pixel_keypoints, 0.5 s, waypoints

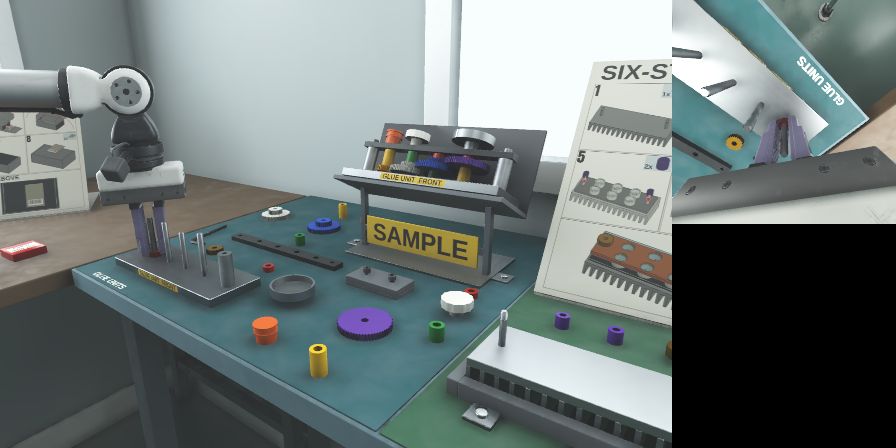R -271 33 722, 4 95 30, -97 12 -23, 14. Base. Camera 269, -4 -95 -30

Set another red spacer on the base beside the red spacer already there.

R305407498335523501301530496 B500500500
